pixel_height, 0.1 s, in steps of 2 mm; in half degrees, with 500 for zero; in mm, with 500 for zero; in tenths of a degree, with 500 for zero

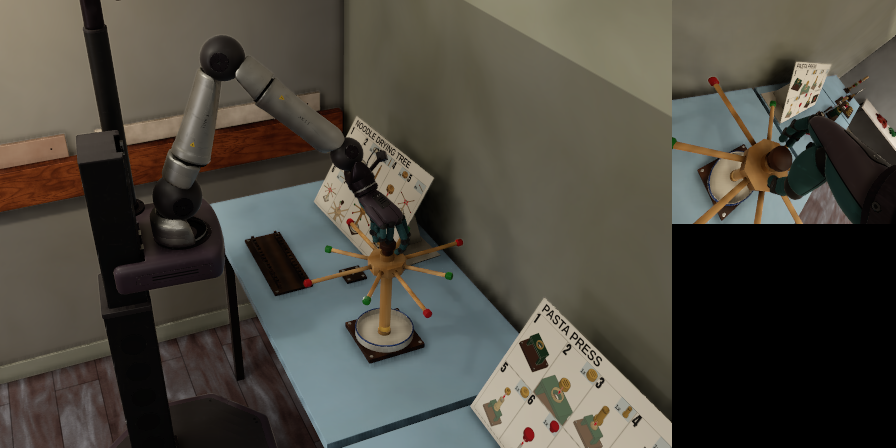R 120 1060 1521, 0 100 -1, 78 -1 -63, 54, tips 15 13 124, 24 81 125, 6 81 126, -10 40 65, -22 39 59. Base. Camera 2115, 0 55 83, 100 0 0

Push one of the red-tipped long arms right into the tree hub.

R387233539501499500499t500500500i500500500m500500500r500500500l500500500
